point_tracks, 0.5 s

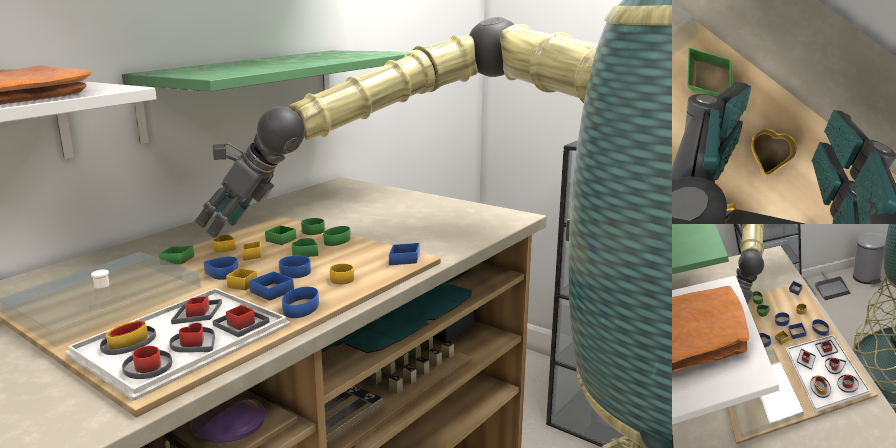R -232 -12 1331, -57 69 45, 34 -31 89, 64. Camera 469, -4 -95 -31
0: (248.9, 173.3, 1.276)
1: (207.1, 223.5, 1.293)
2: (228.1, 210.6, 1.368)

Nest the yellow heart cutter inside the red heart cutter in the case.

0: (249.2, 184.0, 1.281)
1: (208.8, 232.8, 1.304)
2: (228.2, 221.0, 1.370)
